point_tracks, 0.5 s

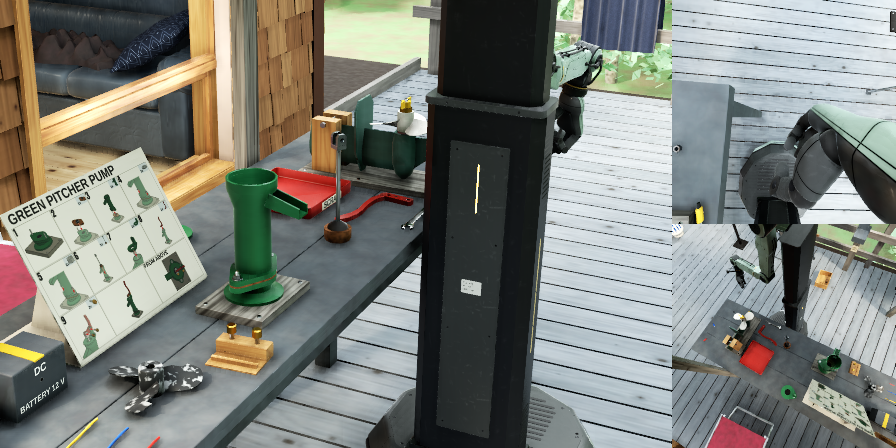R 531 -199 2854, -67 74 -4, 53 52 68, 12, tips 22 35 129, 23 78 130, 8 52 89, -14 48 80. Base. Camera 1761, 1 -92 -38
0: (568.7, 113.2, 2.859)
1: (535.8, 143.5, 2.843)
2: (540.6, 150.3, 2.864)
3: (0.022, 0.035, 0.129)
4: (0.023, 0.078, 0.130)
5: (0.008, 0.052, 0.089)
6: (-0.014, 0.048, 0.080)
base: (0.000, 0.000, 0.000)

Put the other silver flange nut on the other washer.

0: (549.3, 109.3, 2.891)
1: (522.9, 142.4, 2.860)
2: (524.7, 147.7, 2.888)
4: (0.023, 0.079, 0.130)
